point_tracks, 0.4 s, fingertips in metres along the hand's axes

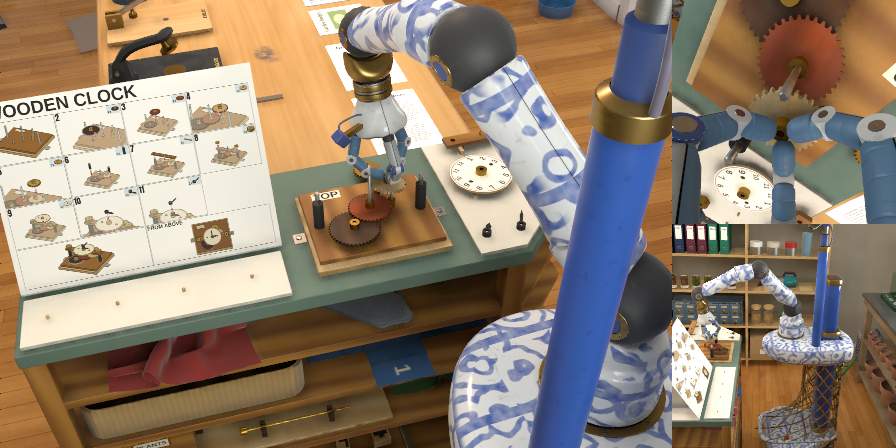R 85 -77 1303, 18 84 52, -31 -45 84, 10, tips 0 -15 133, 10 5 133, -11 6 132. Base. Camera 1788, -5 -76 -65
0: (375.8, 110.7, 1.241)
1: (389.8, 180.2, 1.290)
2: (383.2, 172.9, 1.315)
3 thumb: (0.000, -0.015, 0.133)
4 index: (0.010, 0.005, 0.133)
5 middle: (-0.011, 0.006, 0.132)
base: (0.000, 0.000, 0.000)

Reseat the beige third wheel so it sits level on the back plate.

0: (389.5, 114.1, 1.220)
1: (393.1, 179.0, 1.291)
2: (388.5, 172.3, 1.305)
3 thumb: (0.000, -0.009, 0.129)
4 index: (0.004, 0.002, 0.128)
5 middle: (-0.006, 0.002, 0.128)
